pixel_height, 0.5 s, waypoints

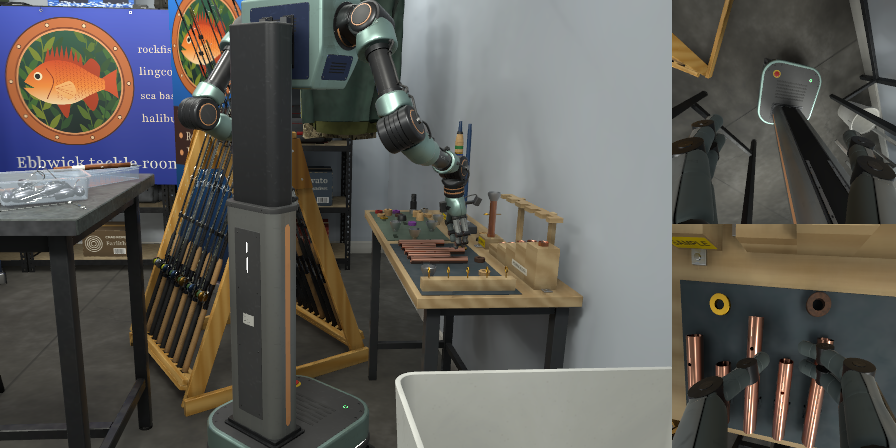R 374 438 1714, 13 98 15, 22 12 -97, 31, tips 0 -25 145, 12 23 147, -12 24 147. L -192 381 1950, 9 97 -20, 85 -18 -50, 126, tips 0 75 145, 12 -74 147, -12 -74 147. Base. Camera 496, 0 22 97, 100 -1 0

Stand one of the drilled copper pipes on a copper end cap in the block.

R437237052484516516501t500499501i500500500m500500500 L277204114 B500500500
